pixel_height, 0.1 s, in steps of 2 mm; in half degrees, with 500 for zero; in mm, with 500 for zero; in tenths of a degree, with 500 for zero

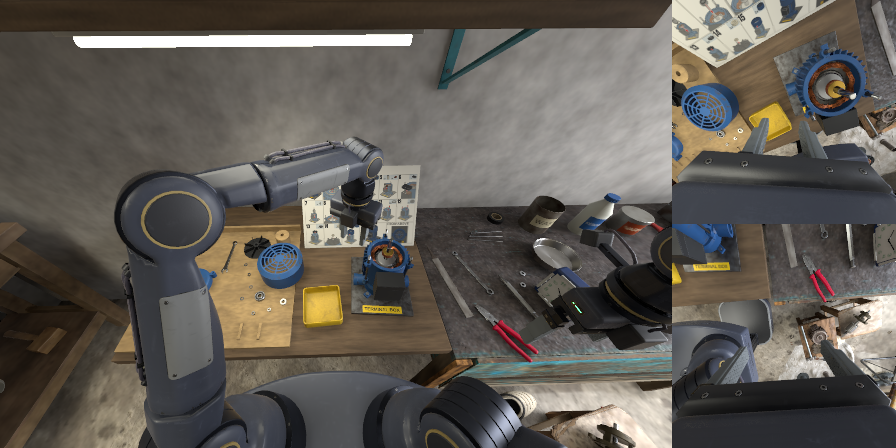R 373 404 133, 0 100 0, 100 0 3, 104. L 44 460 393, -1 100 -1, 88 0 -48, 43. Base. Camera 1575, 0 73 69, 100 0 0

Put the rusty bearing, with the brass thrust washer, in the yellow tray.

R562333586 L374232564500507499500 B500500500
